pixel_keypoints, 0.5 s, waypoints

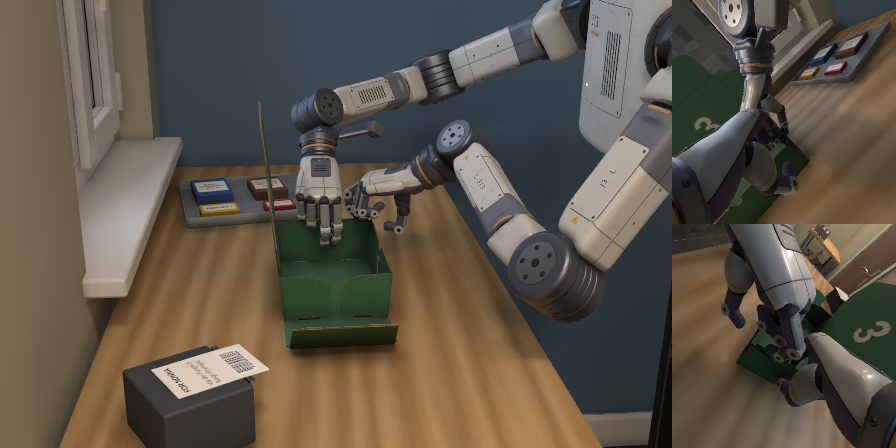R -14 23 1484, -2 94 34, 7 34 -94, 4, tips 16 38 121, 25 56 125, 6 57 124, -10 43 56, -22 42 51. L 59 4 1472, -27 86 43, 92 36 -15, 25, tips 17 -19 106, 16 -76 108, 7 -43 74, -10 -40 66, -21 -39 60. Base. Camera 579, 0 -94 -35

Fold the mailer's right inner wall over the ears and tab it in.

R491420501490515502491524499t500498500i500502500m500502500r500500500l501500500 L557396484547498483526486485t500496500i501507500m500500500r500499499l500500499 B500500500
